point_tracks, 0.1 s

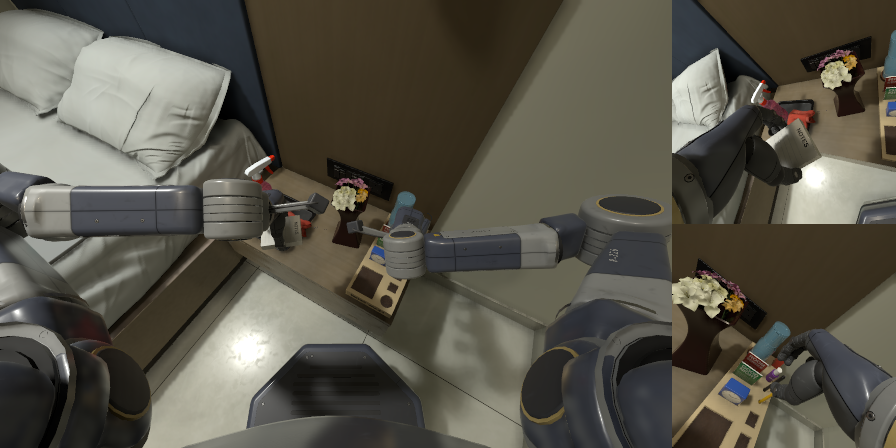R 162 24 639, 8 37 93, 40 -86 31, 35, tips 15 21 125, 23 72 126, 6 72 126, -10 40 66, -21 40 59. L -119 12 528, 2 59 81, 14 80 -58, 65, tips 16 -7 125, 24 -87 126, 6 -86 125, -10 -43 56, -22 -42 51. Base. Head 0 54. Camera 757, 0 -58 -81
0: (405.7, 213.4, 0.528)
1: (393.4, 241.3, 0.630)
2: (400.3, 222.9, 0.648)
3: (0.015, 0.021, 0.125)
4: (0.023, 0.072, 0.126)
5: (0.006, 0.072, 0.126)
6: (-0.010, 0.040, 0.066)
7: (-0.021, 0.040, 0.059)
10: (266.3, 189.9, 0.431)
11: (280.2, 245.2, 0.504)
12: (280.0, 213.3, 0.553)
13: (0.016, -0.007, 0.125)
14: (0.024, -0.087, 0.126)
15: (0.006, -0.086, 0.125)
16: (-0.010, -0.043, 0.056)
17: (-0.022, -0.042, 0.051)
base: (0.000, 0.000, 0.000)
head: (-0.001, 0.950)

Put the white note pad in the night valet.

0: (419.8, 200.2, 0.484)
1: (404.2, 235.3, 0.582)
2: (409.7, 215.6, 0.603)
6: (-0.010, 0.041, 0.066)
10: (288.2, 203.1, 0.460)
11: (300.9, 250.1, 0.537)
12: (295.2, 225.3, 0.577)
13: (0.017, -0.025, 0.124)
14: (0.023, -0.079, 0.126)
15: (0.006, -0.077, 0.123)
17: (-0.021, -0.041, 0.051)
